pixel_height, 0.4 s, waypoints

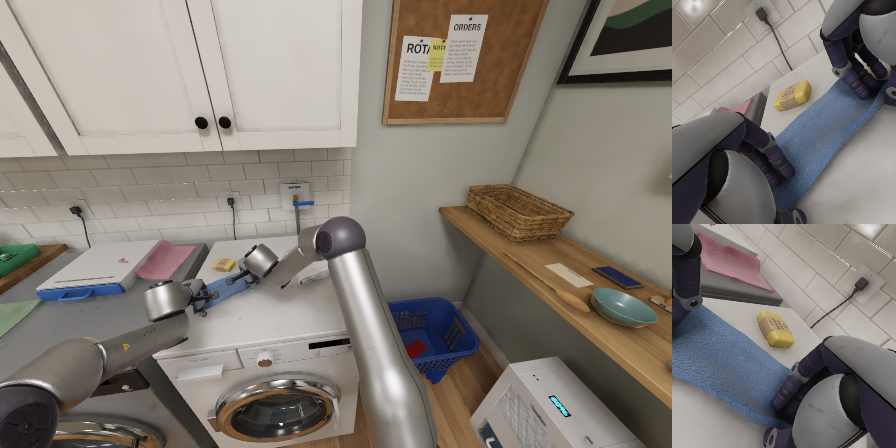R -315 599 603, -10 99 13, -59 -16 79, 18, tips 16 32 137, 24 66 138, 5 67 137, -13 68 134. L -431 598 493, -6 99 15, 41 16 -90, 33, tips 16 -27 137, 25 -76 138, 5 -76 138, -14 -77 134. Camera 619, 0 51 86, 100 0 0

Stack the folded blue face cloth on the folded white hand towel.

R249280018500500500482t500507500i499492500m500492501r500492500 L203306018500500500499t500500500i500499500m500500500r500500500
